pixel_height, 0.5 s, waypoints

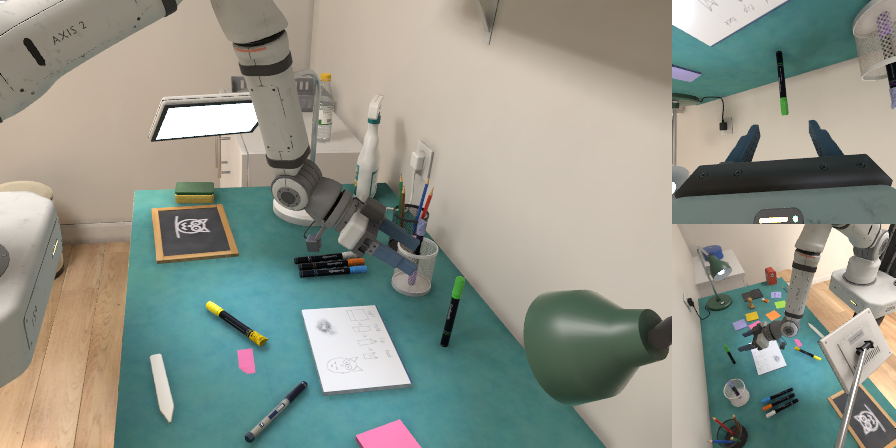R 168 472 796, 89 43 -16, 18 -1 98, 70. Camera 647, 4 47 88, 100 -9 0

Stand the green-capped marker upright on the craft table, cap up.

R408251178500500500500
